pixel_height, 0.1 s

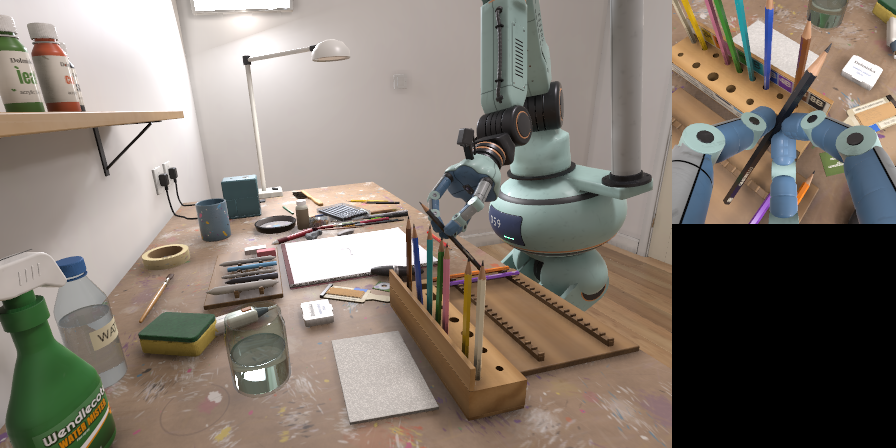R 159 199 566, -60 52 -61, -47 39 79, 4, tips 0 -15 150, 7 3 146, -6 3 146. Base. Camera 328, -2 30 95, 100 7 0

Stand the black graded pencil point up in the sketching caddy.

R433217145500508540496t500509496i494494496m507493495 B500500500
